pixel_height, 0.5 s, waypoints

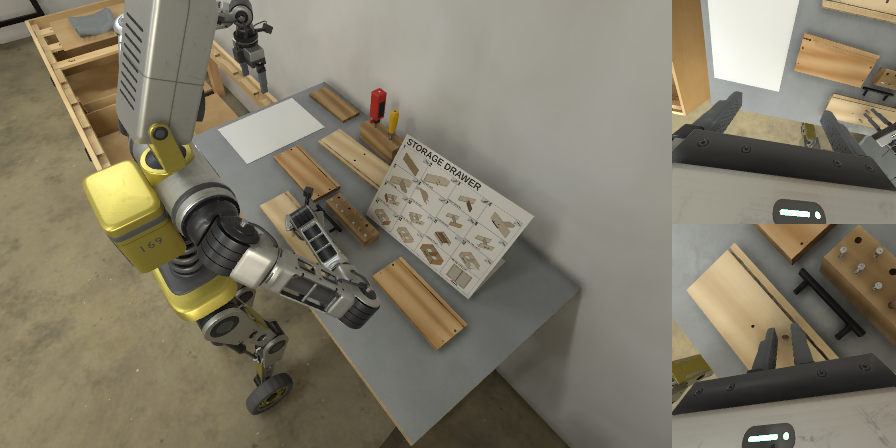R -98 959 718, -5 83 56, 99 -1 11, 20. L -261 686 1085, 0 100 0, 60 0 -80, 110. Base. Camera 1001, 0 80 60, 100 0 0

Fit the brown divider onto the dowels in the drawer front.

R308218072498504500500 L254079315 B500500500
